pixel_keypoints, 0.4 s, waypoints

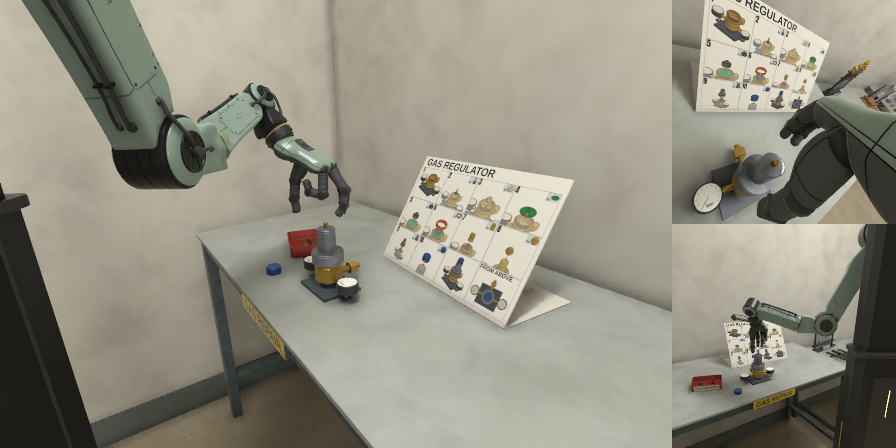R -41 -39 888, 6 95 31, 94 5 -33, 89, tips 19 2 149, 31 110 150, 8 111 150, -13 48 79. Base. Camera 1235, -6 -95 -31

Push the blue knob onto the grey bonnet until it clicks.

R456395539439474508482467568t500501500i500500500m500500500r500500500 B500500500
